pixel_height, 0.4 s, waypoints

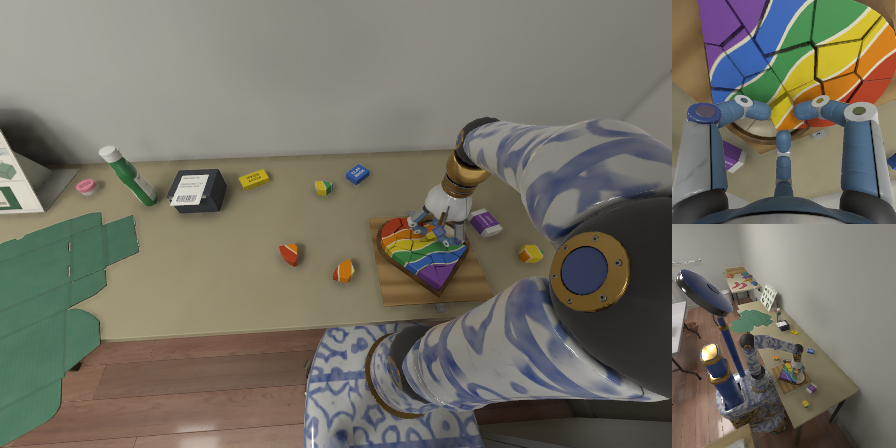R 231 493 335, -1 100 -1, -53 0 85, 30, tips 0 -24 132, 20 9 133, -20 11 132. Base. Camera 535, 0 81 59, 100 0 0

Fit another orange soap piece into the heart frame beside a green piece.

R430232035500502500486t500503498i497498498m503497498 B500500500
